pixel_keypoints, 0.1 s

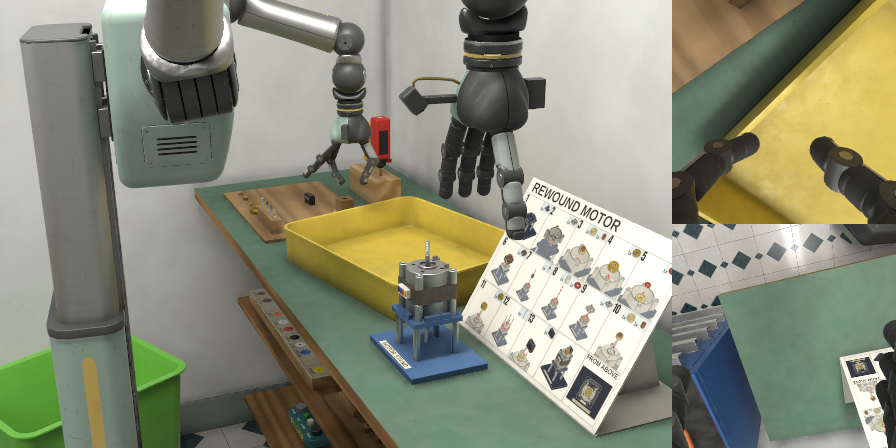R 165 -24 977, 3 95 33, -21 -31 93, 126, tips 0 -75 145, 23 74 147, 0 74 147, -23 74 147. L 37 -106 2063, 3 95 31, 96 6 -28, 34, tips 0 27 145, 23 -101 130, 0 -25 147, -23 -102 130. Base. Camera 1528, -3 -95 -32

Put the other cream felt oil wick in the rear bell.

R653302500676497500627439500 L508352529522427530497426528t500499500i500498499m500499500r500499498 B500500500
